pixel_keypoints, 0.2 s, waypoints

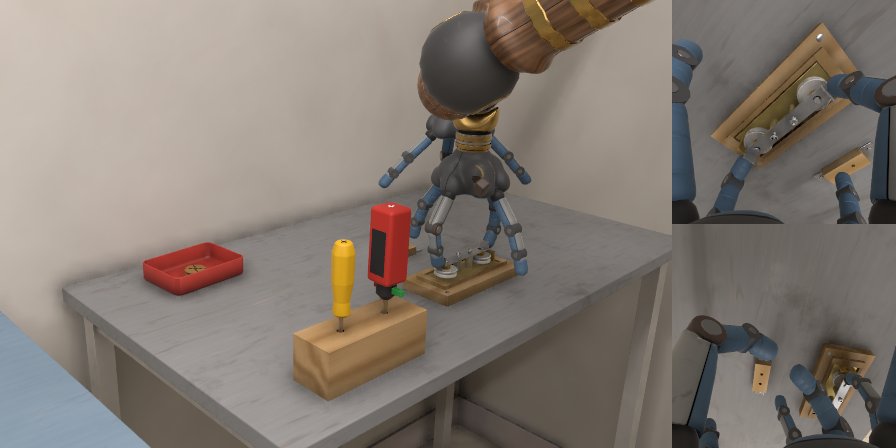R 239 -71 1454, -2 94 33, 15 33 -93, 26, tips 0 -23 163, 146 0 157, 0 23 163, -146 0 158. L 228 42 1287, -2 94 33, -72 21 -66, 127, tips 0 73 179, 116 0 177, 0 -73 179, -116 0 177. Base. Camera 519, 2 -95 -32

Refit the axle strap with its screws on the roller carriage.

R622358500614442498621450502t500500500i500500500m500500499r500500500 L632434500600546498651517501t500502500i501500500m500499500r499500500 B500500500
